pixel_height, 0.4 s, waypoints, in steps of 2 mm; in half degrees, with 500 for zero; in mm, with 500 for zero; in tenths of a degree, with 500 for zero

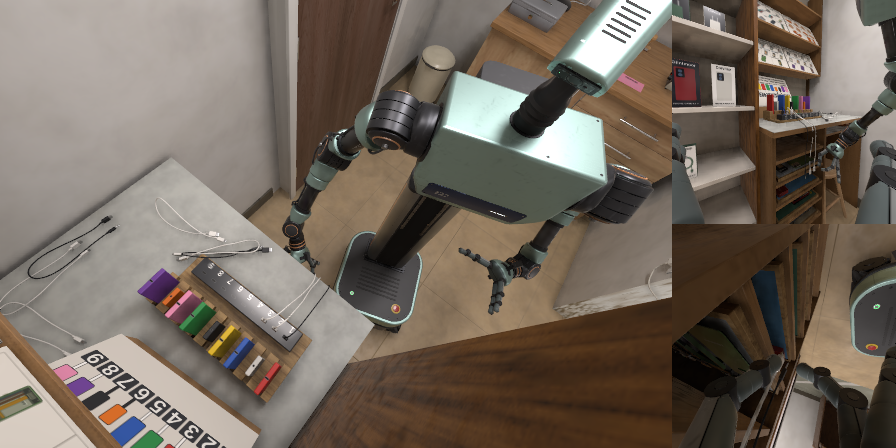R 25 1213 331, 22 75 -63, 61 39 69, 56, tips 0 -11 145, 12 103 129, -12 21 146. L 541 908 269, -94 -20 -28, -29 5 95, 126, tips 0 96 132, 12 -103 128, -12 -103 128. Base. Camera 1848, 11 90 43, 99 -12 0

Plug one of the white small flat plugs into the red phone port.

R304281316500496500498t500502500i500500500m500501499 L473278471t500500500i500500500m500500500 B500500500
